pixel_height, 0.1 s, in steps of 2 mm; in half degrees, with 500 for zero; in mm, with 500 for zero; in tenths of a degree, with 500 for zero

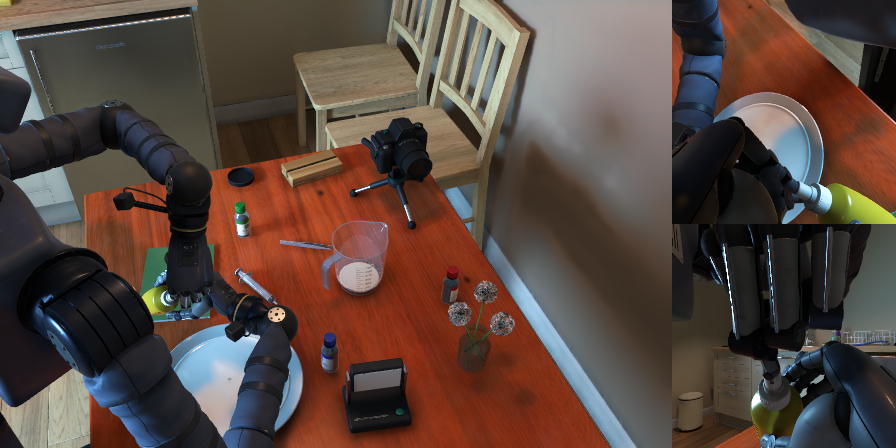R -321 925 799, -90 44 5, -30 -68 67, 44, tips 13 18 124, 21 78 126, 4 77 126, -12 71 122, -27 88 110. L -288 873 764, -25 94 24, -16 -28 95, 0, tips 22 -44 81, 17 -48 125, 7 -43 75, -10 -40 66, -23 -39 60. Base. Camera 1782, -1 68 74, 100 1 0

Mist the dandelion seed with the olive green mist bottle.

R167298430500500500486t504534490i499480496m501486496r500500500l500501500 L178293458500500500500t501500500i500500500m499500501r501500501l500500500 B500500500
